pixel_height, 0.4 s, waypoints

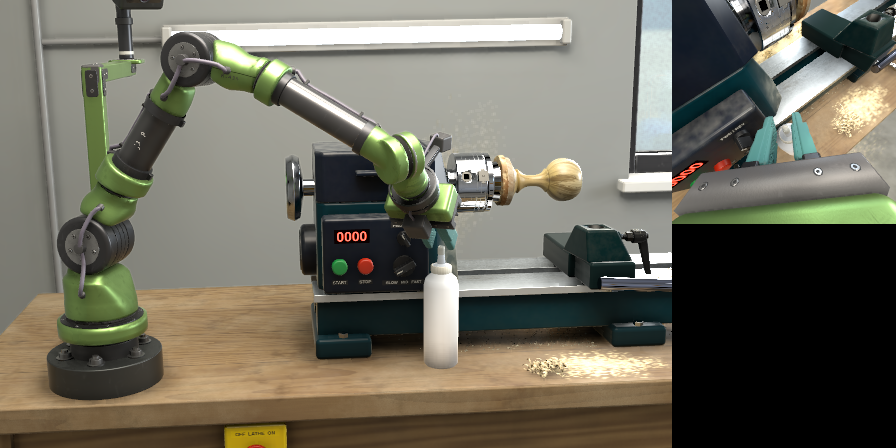R 151 306 1318, 33 66 68, 90 0 -44, 24. Camera 509, 0 21 98, 100 2 0

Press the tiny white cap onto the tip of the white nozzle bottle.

R430215244500500500500
